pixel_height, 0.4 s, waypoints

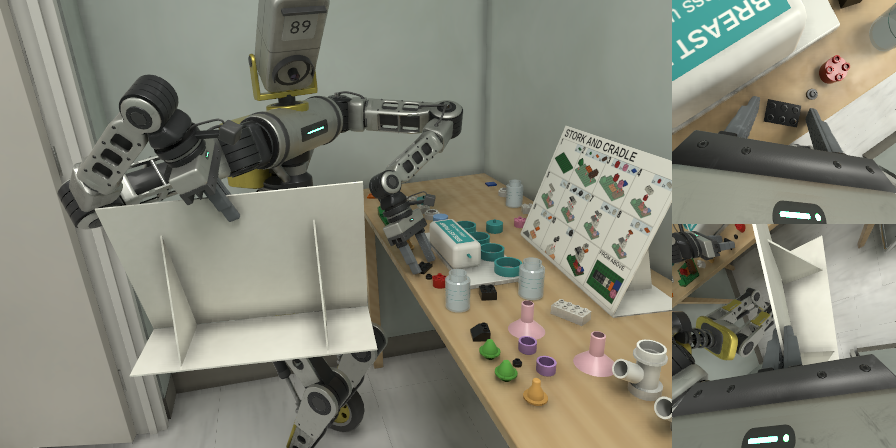R -191 251 752, 32 88 34, 5 34 -94, 3. L 163 534 1085, 37 89 -27, -59 0 -81, 66. Base. Camera 552, -3 36 93, 100 9 0

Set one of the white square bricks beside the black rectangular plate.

R230209302500500500498 L423218131502467503500 B500500500
